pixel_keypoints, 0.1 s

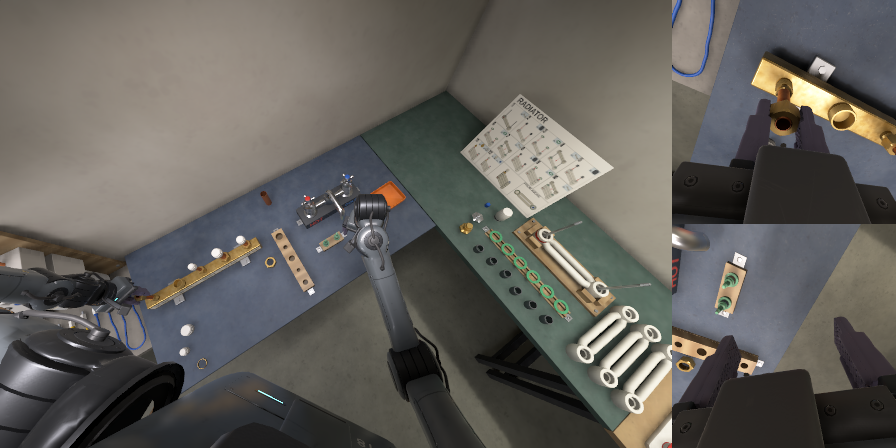R 82 39 751, 0 36 93, 93 35 -14, 94. L -658 244 778, -1 36 93, 65 -71 28, 27. Base. Head 22 69. Camera 945, 0 -36 -93

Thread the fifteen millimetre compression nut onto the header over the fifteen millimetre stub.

R529496500 L274602510309603504303610513 B500500500 E501500
